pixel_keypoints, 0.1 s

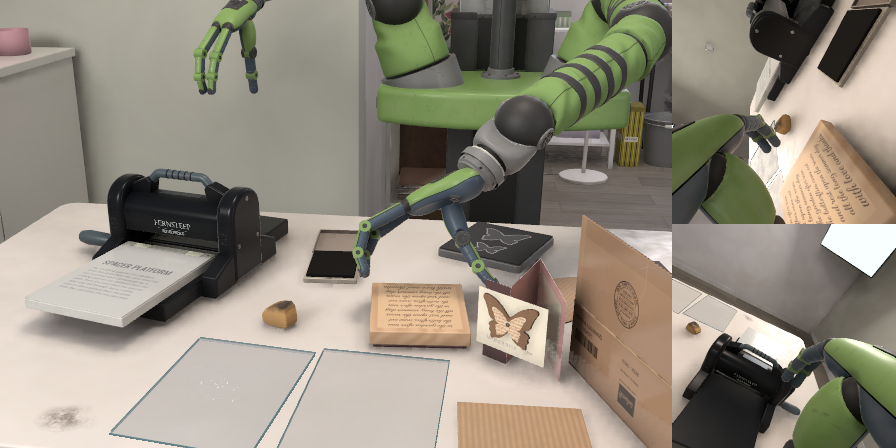R -178 -235 1390, -7 98 18, -45 13 -88, 118, tips 16 -27 141, 23 110 144, 6 110 144. L 119 74 1062, -13 96 -26, 99 11 -9, 118, tips 15 42 132, 23 -124 135, 6 -124 135. Camera 1225, -1 -94 -33

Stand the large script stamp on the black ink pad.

R399187500t500501501i500500500m500500500 L597469504t500501499i500500501m500500500
